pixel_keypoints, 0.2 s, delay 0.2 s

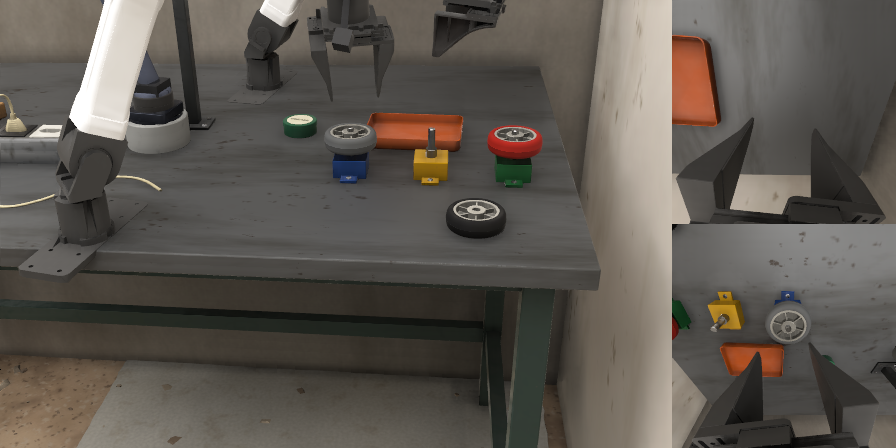R 26 -186 1129, 5 80 60, -100 9 -3, 62. L 181 -309 1396, -6 88 48, 31 -44 84, 75. Camera 493, -3 -88 -47

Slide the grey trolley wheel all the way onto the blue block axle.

R513157492549280493481287492
